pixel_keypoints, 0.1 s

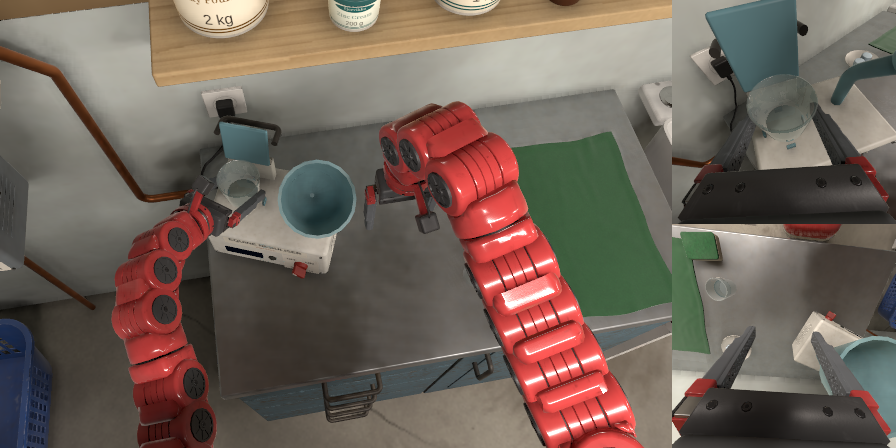R 98 -10 895, 0 41 91, -99 15 -8, 80. L -180 -70 1046, 38 -45 81, 89 42 -18, 73. Camera 1980, 0 -41 -91

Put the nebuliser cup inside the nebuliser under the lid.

R568436500589483500529497500 L370486516425460515387432514
